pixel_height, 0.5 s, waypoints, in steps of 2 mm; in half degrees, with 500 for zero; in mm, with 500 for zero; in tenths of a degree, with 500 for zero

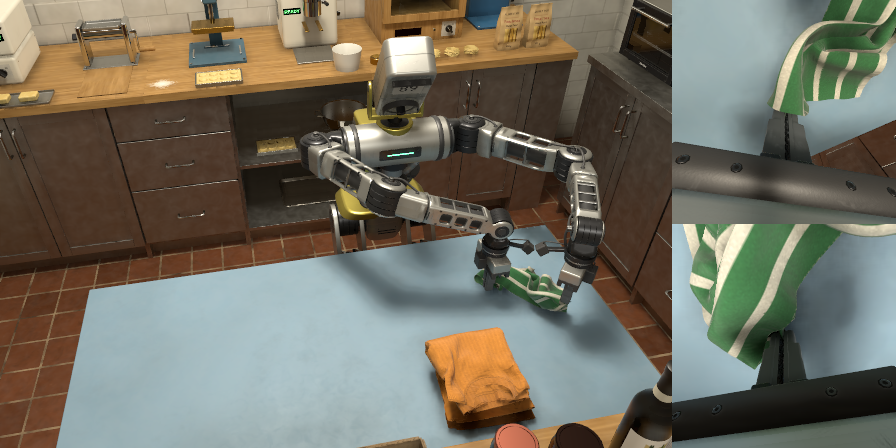R 383 1097 1118, 0 100 0, 18 0 -98, 3. L 539 1026 998, 0 100 0, 56 0 83, 2. Base. Camera 1932, -2 62 79, 100 2 0

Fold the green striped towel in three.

R481278430501515500502 L565289463500485500499 B499500500
